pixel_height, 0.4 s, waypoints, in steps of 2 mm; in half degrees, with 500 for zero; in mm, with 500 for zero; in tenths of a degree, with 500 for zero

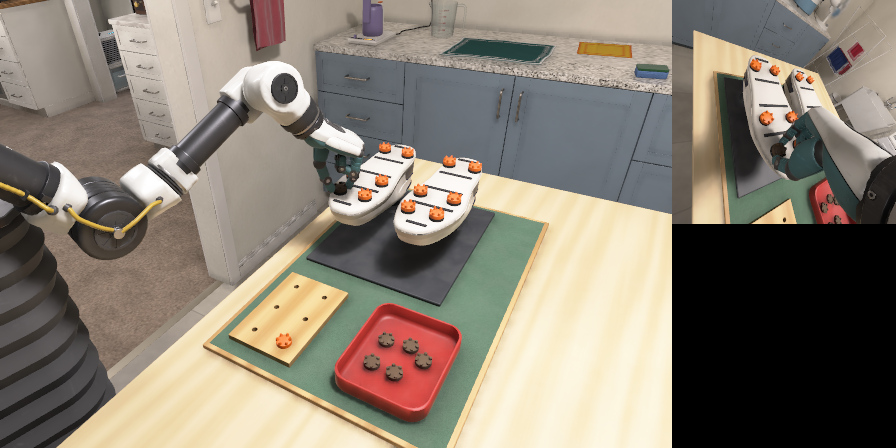R -9 430 767, 0 100 0, 95 0 32, 9, tips 15 30 124, 15 63 125, 7 45 63, -10 43 56, -22 42 51. Base. Camera 1445, -2 56 83, 100 4 0

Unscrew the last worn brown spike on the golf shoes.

R339183507500405500491t502515496i503486495m500500500r500500500l501499501 B500500500
